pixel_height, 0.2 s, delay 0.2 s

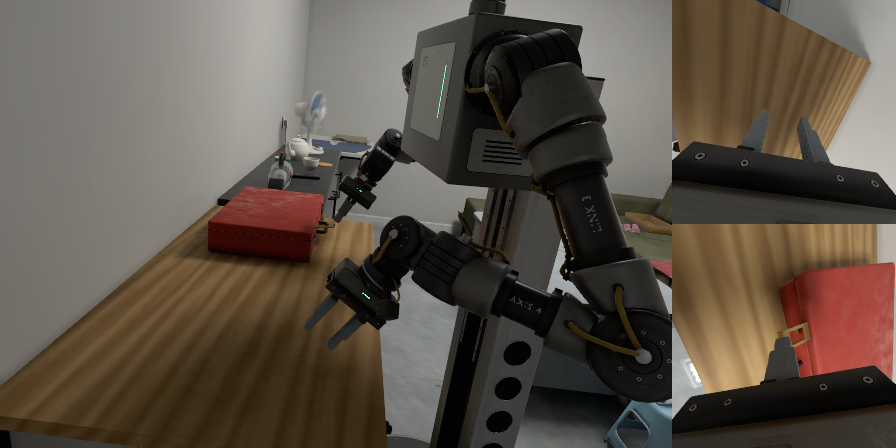R 47 401 1292, -50 85 -15, -86 -50 5, 0. L 19 400 652, -57 82 4, -82 -57 5, 40. Base. Camera 520, 3 31 95, 99 -10 0

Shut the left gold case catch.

R336220109502501502500 L322331119 B500500500
